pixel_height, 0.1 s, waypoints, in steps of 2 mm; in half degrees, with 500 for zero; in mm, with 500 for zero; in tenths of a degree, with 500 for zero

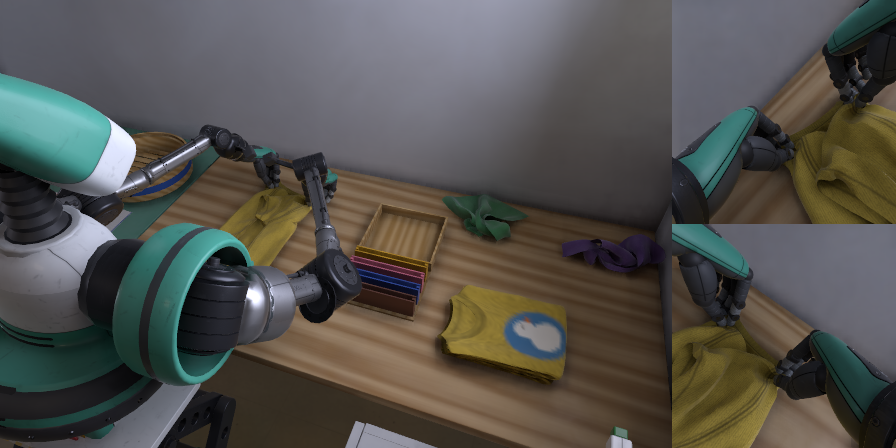R -93 820 1064, -15 98 9, 28 -5 96, 0, tips 16 38 124, 22 51 126, 4 51 126, -12 47 121, -28 49 109. L -201 820 1138, 14 99 -4, -69 7 -72, 0, tips 16 -42 125, 21 -53 126, 2 -47 126, -13 -46 121, -28 -48 109. Base. Camera 1680, -2 65 76, 100 3 0

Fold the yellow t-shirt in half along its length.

R309193440500500500500t504535482i497479490m501489494r500500500l500501500 L269177442500500500500t505464481i498521490m503510494r500499500l500499500 B501500500
